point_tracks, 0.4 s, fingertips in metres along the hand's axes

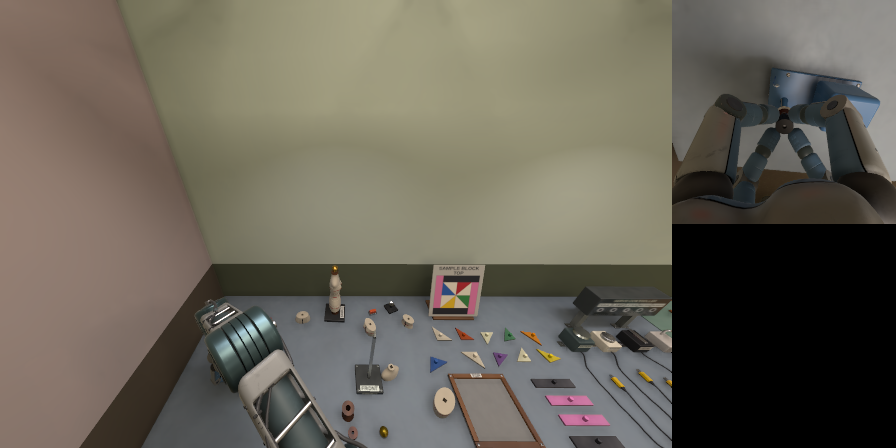R -322 474 725, 0 86 51, 80 30 -52, 22, tips 0 -21 154, 21 0 155, 0 21 154, -20 0 155. Base. Camera 868, 0 -86 -51
0: (226.3, 347.9, 0.664)
1: (231.9, 365.3, 0.736)
2: (239.4, 373.7, 0.714)
3 thumb: (0.000, -0.021, 0.154)
4 index: (0.021, 0.000, 0.155)
5 middle: (0.000, 0.021, 0.154)
6 ring: (-0.020, 0.000, 0.155)
base: (0.000, 0.000, 0.000)

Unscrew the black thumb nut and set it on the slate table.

0: (226.6, 347.9, 0.664)
1: (230.9, 364.0, 0.739)
2: (240.9, 375.1, 0.710)
3 thumb: (0.000, -0.028, 0.157)
4 index: (0.028, 0.000, 0.157)
5 middle: (0.000, 0.028, 0.157)
6 ring: (-0.028, 0.000, 0.157)
